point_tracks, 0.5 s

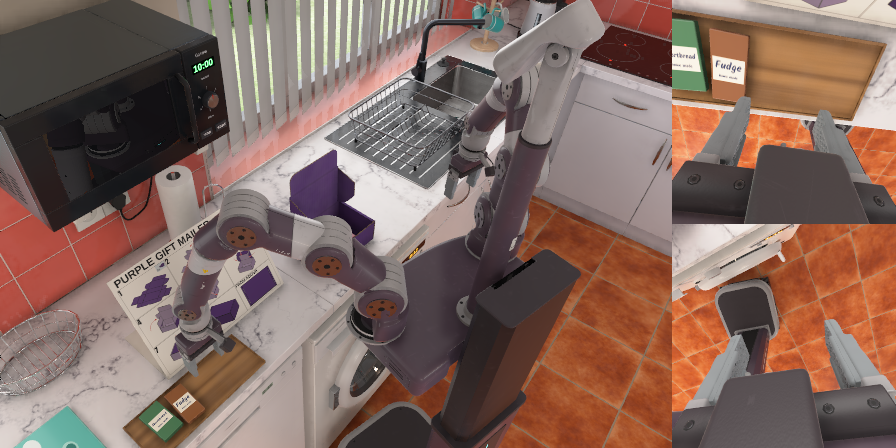R 354 -104 1509, -5 68 73, 80 -41 44, 80. L -309 322 1262, -2 72 70, 66 -51 55, 66. Base. Camera 2137, 2 -73 -69
0: (469.4, 153.7, 1.421)
1: (446.9, 193.2, 1.487)
2: (471.4, 179.8, 1.531)
10: (196.9, 329.2, 1.179)
11: (219.1, 346.9, 1.286)
12: (190.2, 370.4, 1.239)
base: (0.000, 0.000, 0.000)

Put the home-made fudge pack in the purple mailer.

0: (469.0, 153.7, 1.421)
1: (446.6, 193.2, 1.487)
2: (471.2, 179.8, 1.531)
10: (165.8, 353.4, 1.156)
11: (190.7, 369.9, 1.262)
12: (160.0, 394.6, 1.215)
